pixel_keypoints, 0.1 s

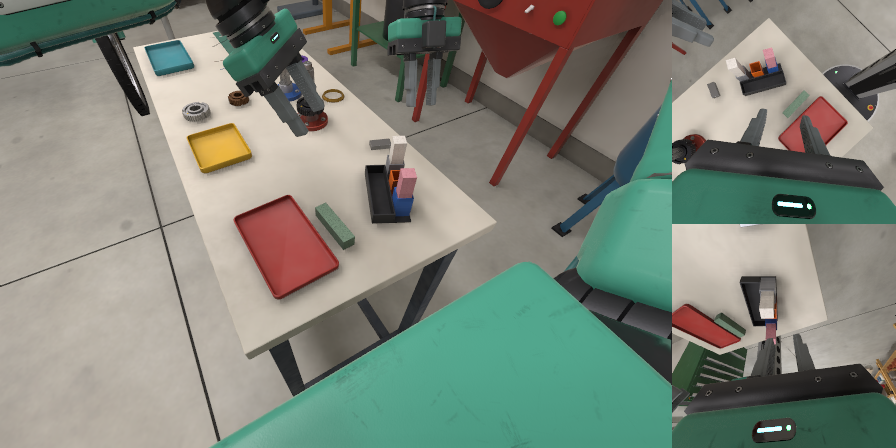R 153 -224 568, 6 91 40, 98 -14 17, 28. L -43 -162 468, 48 62 62, -37 79 -49, 50. Camera 485, 0 -62 -78

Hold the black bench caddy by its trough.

R562213566549323544574320540 L448252548495376533506333536
